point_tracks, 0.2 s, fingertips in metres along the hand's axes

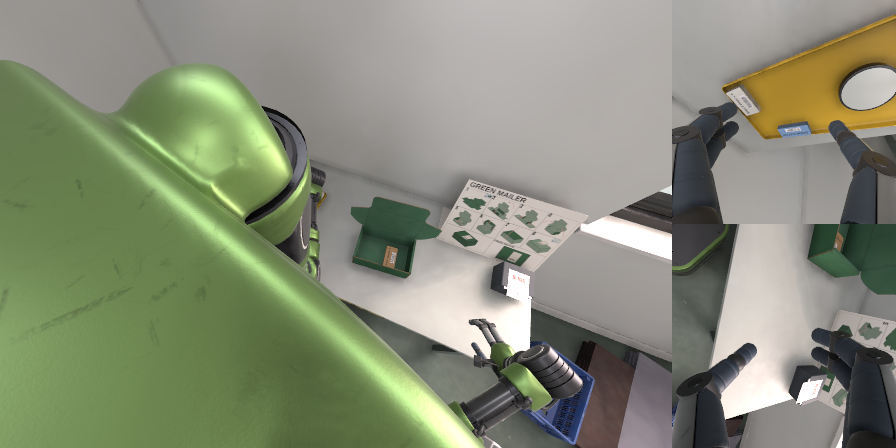R 436 345 696, -3 -13 99, -4 -99 -13, 60, tips 0 -39 145, 12 38 147, -12 38 146. L -154 -95 992, -5 12 99, -84 53 -11, 101, tips 0 60 146, 12 -58 147, -12 -59 147. Base. Head 52 62. Camera 964, 0 -47 -88
0: (505.7, 363.0, 0.577)
1: (474.7, 346.0, 0.701)
2: (475.8, 322.1, 0.691)
3 thumb: (0.000, -0.039, 0.145)
4 index: (0.012, 0.038, 0.147)
5 middle: (-0.012, 0.038, 0.146)
10: (297.0, 194.7, 0.873)
11: (288.5, 208.7, 0.985)
12: (311.9, 194.4, 0.998)
13 thumb: (0.000, 0.060, 0.146)
14 index: (0.012, -0.058, 0.147)
15 middle: (-0.012, -0.059, 0.147)
base: (0.000, 0.000, 0.000)
head: (0.911, 1.083)

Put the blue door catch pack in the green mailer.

0: (505.5, 362.8, 0.577)
1: (474.6, 345.8, 0.702)
2: (475.6, 321.9, 0.691)
3 thumb: (0.000, -0.040, 0.145)
10: (288.1, 178.5, 0.901)
11: (280.4, 198.5, 1.002)
12: (300.7, 181.7, 1.031)
